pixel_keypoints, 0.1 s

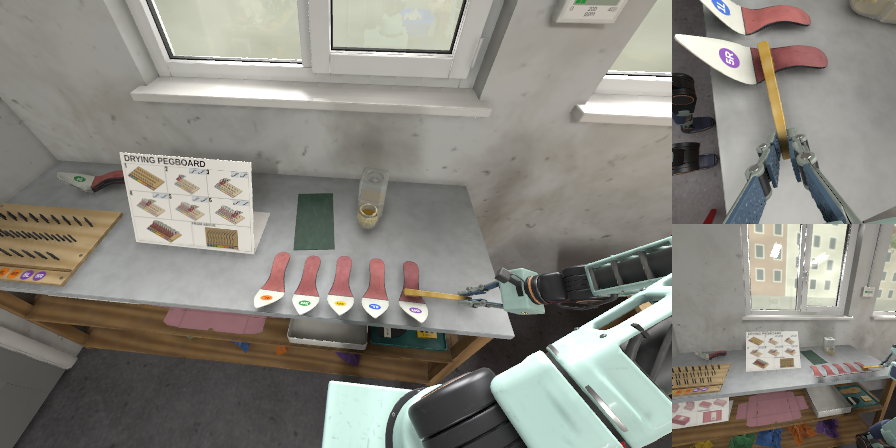R 370 209 776, -44 32 84, 11 -91 41, 13. Base. Head 6 49. Camera 758, 0 -66 -75

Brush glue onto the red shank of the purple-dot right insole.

R669597502630615497628603495 B500500500 E499500
